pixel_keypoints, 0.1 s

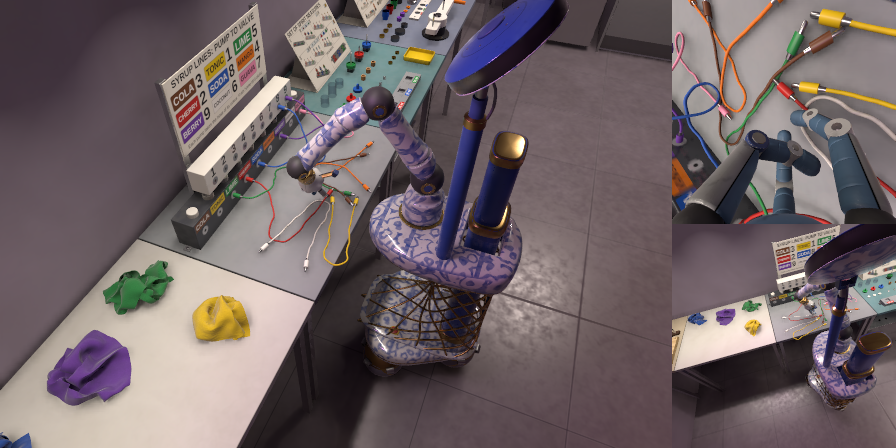R -60 -131 1804, 24 19 95, -34 94 -10, 26, tips 0 28 102, 15 9 147, -15 9 146. Base. Camera 2169, -1 -67 -74

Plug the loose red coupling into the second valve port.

R475435510489438509483459509t500500499i500500500m500500500 B500500500
